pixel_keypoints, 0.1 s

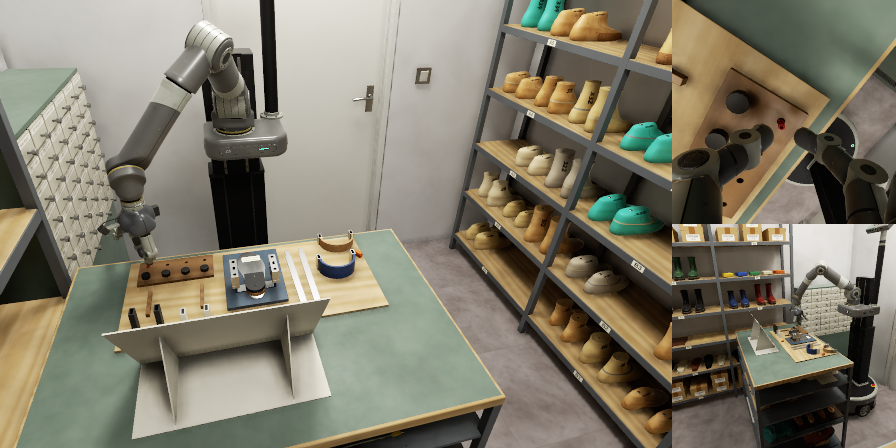R -570 92 1270, -8 81 58, -71 -46 54, 20, tips 0 -23 176, 30 122 159, 0 20 178, -30 123 159. Base. Camera 858, 4 -84 -55

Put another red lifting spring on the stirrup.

R303498503314552501306540504t500500500i500503497m500500500r500502499 B500500500
